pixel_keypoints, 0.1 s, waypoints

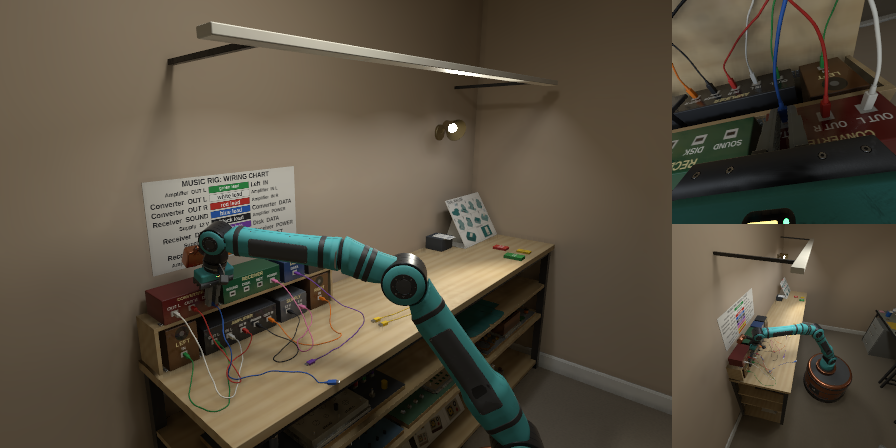R -388 240 1323, -19 89 42, -69 18 -70, 12. Camera 733, -1 -97 -24

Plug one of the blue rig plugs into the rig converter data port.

R377563506377610502371613509
